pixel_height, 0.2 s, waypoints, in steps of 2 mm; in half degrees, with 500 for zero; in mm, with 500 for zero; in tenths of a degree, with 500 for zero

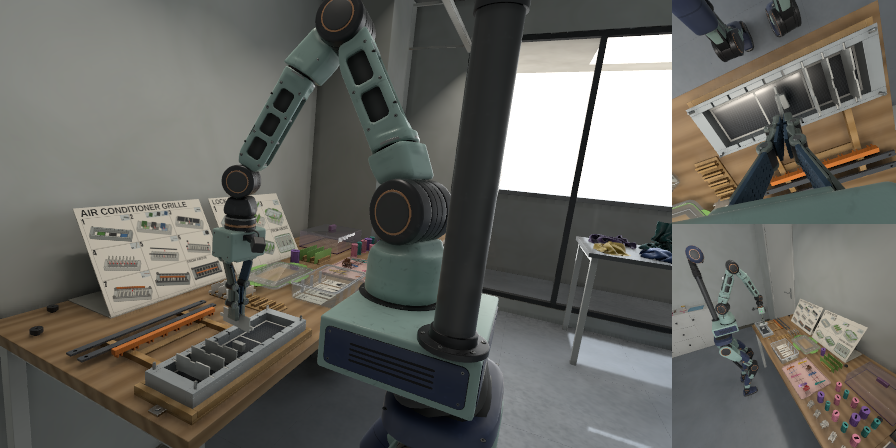R -188 341 764, -1 100 1, -58 0 -82, 2. Base. Camera 1211, 1 17 98, 100 -8 0

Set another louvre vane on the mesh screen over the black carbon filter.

R234320428500485499498 B500500500
